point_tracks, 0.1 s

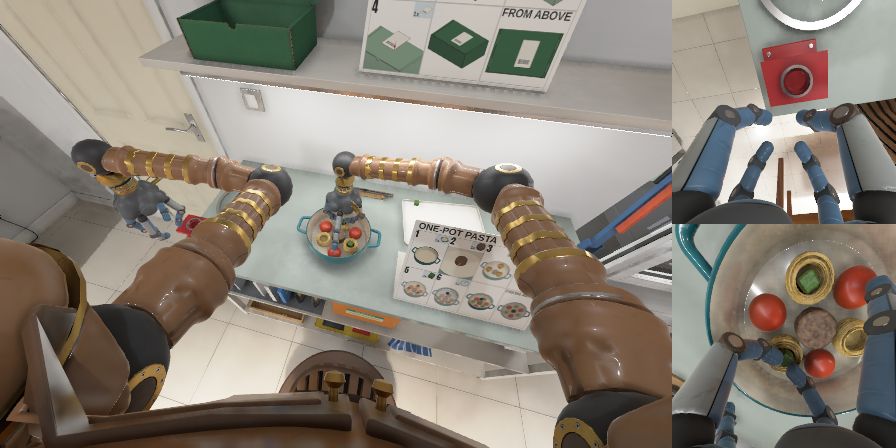R 28 -13 962, -1 61 79, -97 -19 14, 13, tips 0 -15 163, 135 0 167, 0 17 163, -135 0 166. L -572 5 793, 0 58 81, 93 -29 21, 54, tips 0 37 179, 36 0 179, 0 -36 179, -36 0 179. Base. Camera 818, 0 -58 -81
0: (342.8, 199.6, 0.867)
1: (345.8, 220.6, 0.960)
2: (338.0, 219.1, 0.964)
3: (0.000, -0.015, 0.163)
4: (0.135, 0.000, 0.167)
5: (0.000, 0.017, 0.163)
6: (-0.135, 0.000, 0.166)
10: (140.8, 201.0, 0.696)
11: (176.4, 221.4, 0.801)
12: (152.6, 227.8, 0.785)
13: (0.000, 0.037, 0.179)
14: (0.036, 0.000, 0.179)
15: (0.000, -0.036, 0.179)
16: (-0.036, 0.000, 0.179)
base: (0.000, 0.000, 0.000)

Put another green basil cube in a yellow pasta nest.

0: (342.8, 199.6, 0.867)
1: (345.4, 220.5, 0.960)
2: (338.4, 219.1, 0.964)
3: (0.000, -0.014, 0.162)
4: (0.134, 0.000, 0.167)
5: (0.000, 0.015, 0.162)
10: (140.9, 201.0, 0.696)
11: (176.6, 221.4, 0.801)
12: (152.6, 227.8, 0.785)
13: (0.000, 0.037, 0.178)
14: (0.037, 0.000, 0.178)
15: (0.000, -0.037, 0.178)
16: (-0.037, 0.000, 0.178)
